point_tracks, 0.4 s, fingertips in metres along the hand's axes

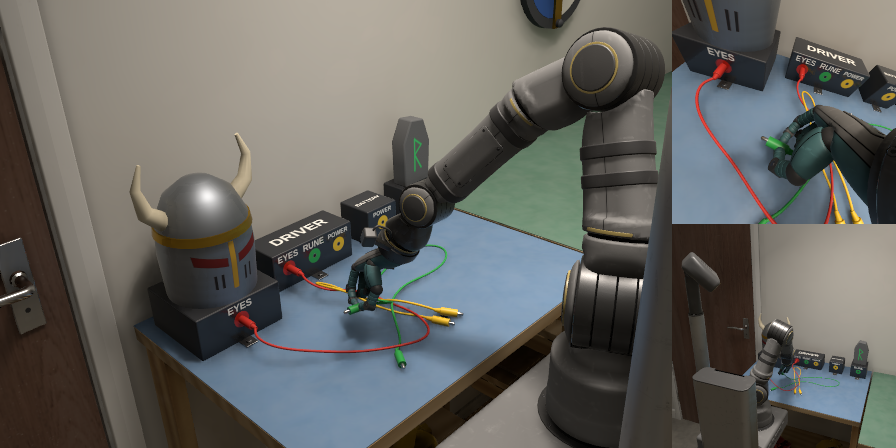R 36 136 1100, -21 98 6, -41 -14 90, 2, tips 15 28 90, 16 47 92, 5 37 53. Base. Camera 655, -7 -90 -44
0: (373.9, 235.1, 1.093)
1: (361.1, 311.5, 1.090)
2: (354.9, 308.0, 1.110)
3 thumb: (0.015, 0.028, 0.090)
4 index: (0.016, 0.047, 0.092)
5 middle: (0.005, 0.037, 0.053)
base: (0.000, 0.000, 0.000)

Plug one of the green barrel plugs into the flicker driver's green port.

0: (375.3, 218.4, 1.146)
1: (347.5, 286.4, 1.148)
2: (348.5, 284.5, 1.168)
3 thumb: (0.017, 0.041, 0.083)
4 index: (0.019, 0.034, 0.083)
